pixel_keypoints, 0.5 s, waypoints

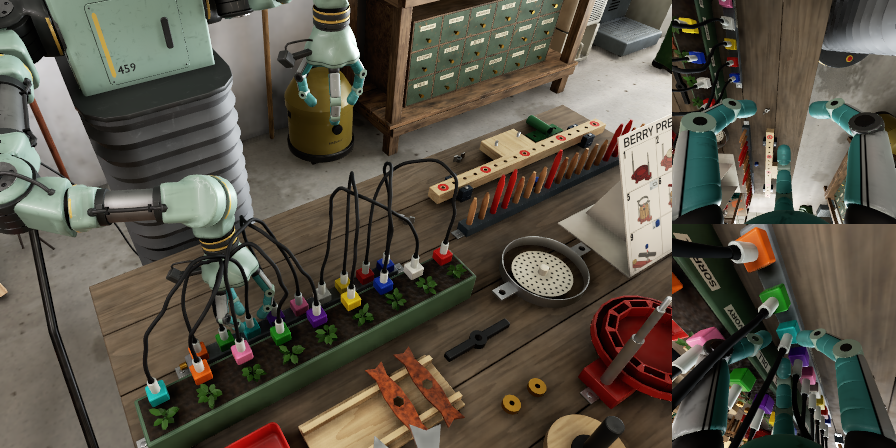R -160 163 876, 17 84 52, 35 -55 76, 34, tips 0 -25 147, 22 12 147, -22 12 147. L -7 -218 899, 0 71 70, -91 -29 29, 68, tips 0 40 144, 37 -22 145, -37 -22 145. Base. Camera 802, 0 -72 -70

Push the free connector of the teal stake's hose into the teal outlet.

R359470490371573488389542493t500497500i501501500m499501500 L495227500473313501519330499t500505503i502499502m498499501 B500500500
